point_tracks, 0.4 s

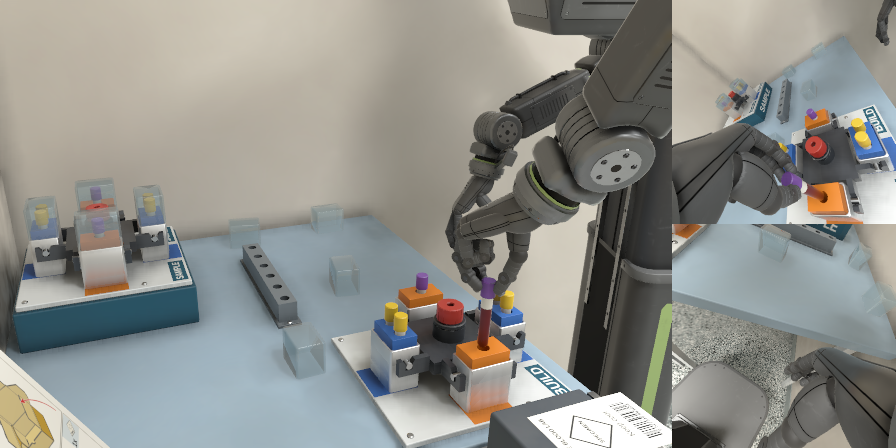R 273 27 1171, 39 92 12, -92 37 14, 81, tips 13 -10 103, 18 89 104, 3 90 105, -11 90 102, -24 88 86. L 167 63 683, -1 93 37, 77 24 -59, 9, tips 12 -27 104, 19 -49 105, 5 -49 105, -9 -36 47, -18 -35 43. Base. Camera 1287, 0 -93 -36
0: (458.2, 178.2, 1.157)
1: (507.3, 227.7, 1.164)
2: (456.0, 247.4, 1.178)
3: (0.013, -0.010, 0.103)
4: (0.018, 0.089, 0.104)
5: (0.003, 0.090, 0.105)
6: (-0.011, 0.090, 0.102)
7: (-0.024, 0.088, 0.086)
10: (499.4, 175.5, 0.639)
11: (500.3, 284.9, 0.675)
12: (475.9, 277.0, 0.692)
13: (0.012, -0.027, 0.104)
14: (0.019, -0.049, 0.105)
15: (0.005, -0.049, 0.105)
16: (-0.009, -0.036, 0.047)
17: (-0.018, -0.035, 0.043)
base: (0.000, 0.000, 0.000)

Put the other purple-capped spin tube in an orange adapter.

0: (458.0, 178.3, 1.157)
1: (507.2, 227.7, 1.164)
2: (455.9, 247.5, 1.178)
10: (497.5, 195.5, 0.646)
11: (494.7, 301.2, 0.685)
12: (478.1, 295.6, 0.697)
13: (0.013, -0.037, 0.101)
14: (0.018, -0.043, 0.103)
15: (0.005, -0.044, 0.102)
